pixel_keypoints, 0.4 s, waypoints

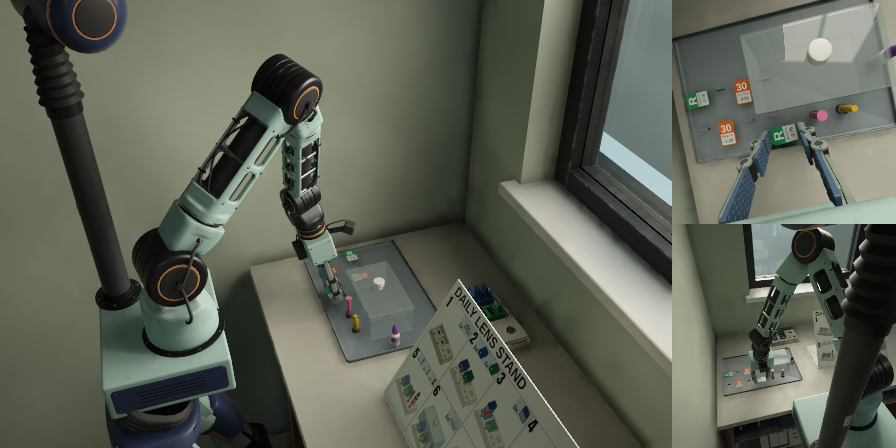R -10 151 1627, 23 75 62, 34 53 -77, 45. Base. Camera 1110, -4 -82 -58

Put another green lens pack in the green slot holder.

R468536481470580482488595492 B500500500
